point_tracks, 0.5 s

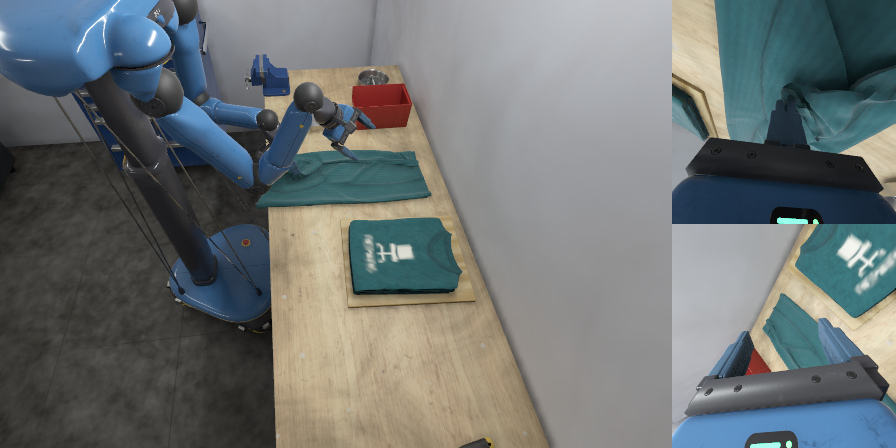R 74 -238 1088, 63 32 70, -46 89 0, 91. L -152 -203 1437, 37 69 62, -25 -57 78, 2. Base. Camera 1991, 3 -58 -81
0: (334.1, 118.9, 1.004)
1: (369.4, 123.3, 1.088)
2: (351.7, 157.6, 1.088)
10: (280.4, 144.0, 1.363)
11: (294.5, 168.5, 1.446)
12: (295.5, 171.2, 1.429)
base: (0.000, 0.000, 0.000)

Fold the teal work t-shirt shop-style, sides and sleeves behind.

0: (334.2, 118.9, 1.004)
1: (369.4, 123.3, 1.088)
2: (351.7, 157.6, 1.088)
10: (282.2, 149.4, 1.372)
11: (295.5, 173.7, 1.455)
12: (296.5, 176.1, 1.440)
